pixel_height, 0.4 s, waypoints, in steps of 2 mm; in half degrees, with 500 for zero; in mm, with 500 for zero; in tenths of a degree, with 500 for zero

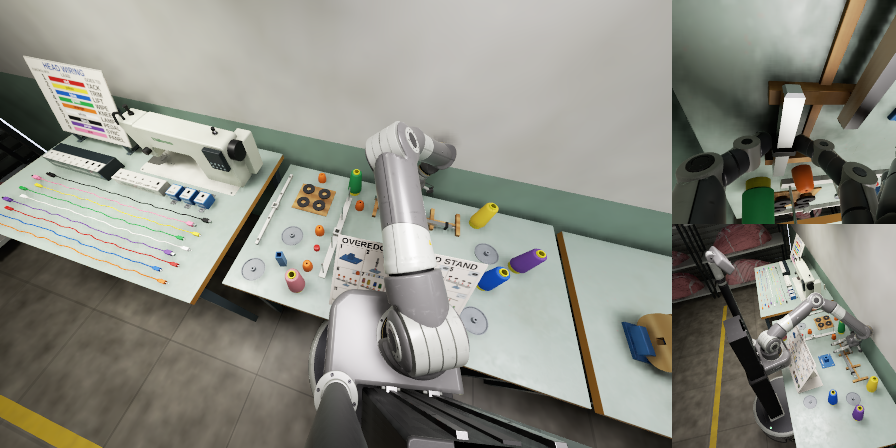R 254 818 613, -45 89 -6, -20 -17 -97, 23, tips 0 -26 175, 30 124 158, 0 21 177, -30 124 158. Base. Camera 1568, 0 86 51, 100 0 0

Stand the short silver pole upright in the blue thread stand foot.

R391199378500499500481t500526489i500491508m500462481r500491508 B500500500
